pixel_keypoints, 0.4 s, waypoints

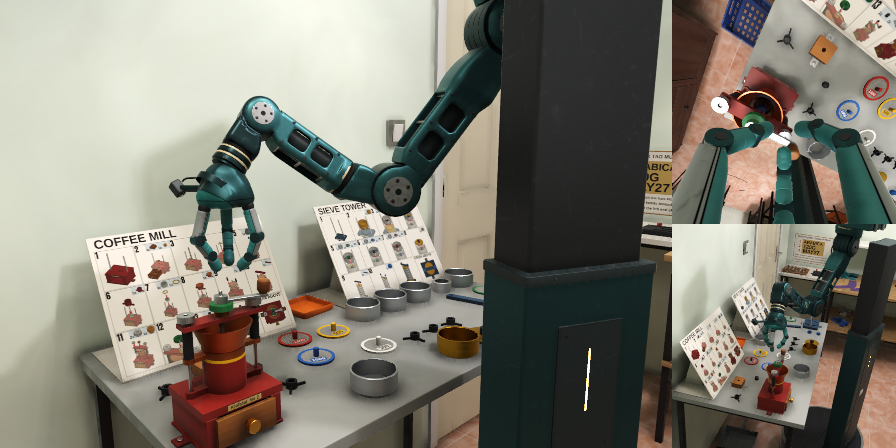R -179 61 879, 2 98 18, 74 -13 66, 30, tips 0 -23 152, 20 12 152, -20 12 152. Base. Camera 481, -2 -98 -18

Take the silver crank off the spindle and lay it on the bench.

R379474445368592444399581449t500500500i500500500m500500500 B500500500
